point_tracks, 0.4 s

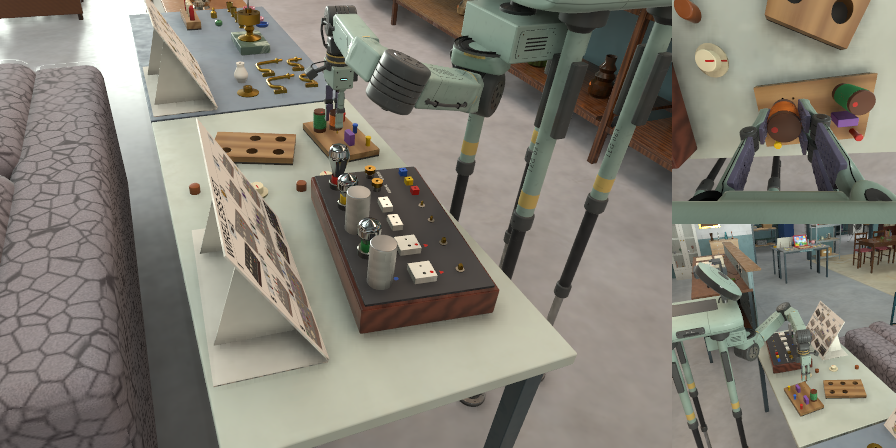R 1 -278 1403, -4 79 61, -31 -59 75, 34. Base. Camera 727, 3 -80 -60
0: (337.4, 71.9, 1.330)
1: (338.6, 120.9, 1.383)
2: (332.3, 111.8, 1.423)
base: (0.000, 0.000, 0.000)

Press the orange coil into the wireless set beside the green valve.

0: (350.6, 65.2, 1.219)
1: (350.6, 117.9, 1.274)
2: (345.4, 110.2, 1.307)
